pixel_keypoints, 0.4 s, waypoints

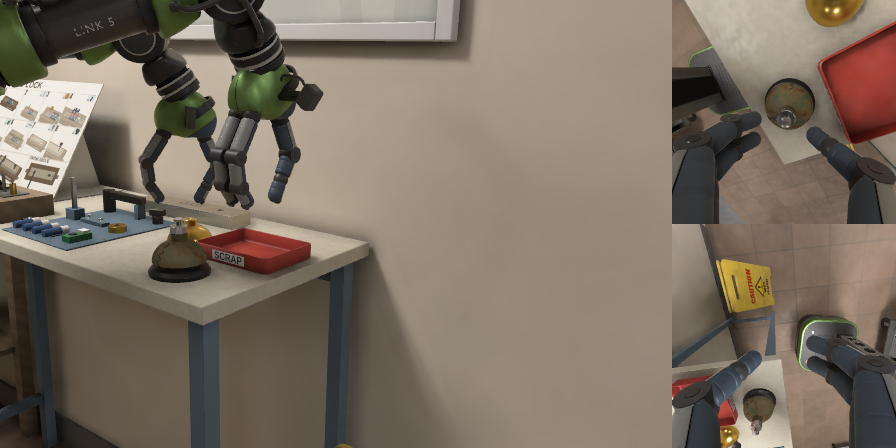R -92 -38 725, -8 98 18, -57 11 -81, 45, tips 0 -31 146, 12 30 146, -12 30 146. L -239 -49 938, -14 97 20, 91 4 41, 45, tips 0 32 146, 12 -31 147, -12 -31 147. Base. Camera 1196, 4 -97 -24

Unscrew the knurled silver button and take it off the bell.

R428297500442449501403454496t500500500i500500500m500500500 L351377505358493500331491510t500484496i500513498m500513498 B500501500
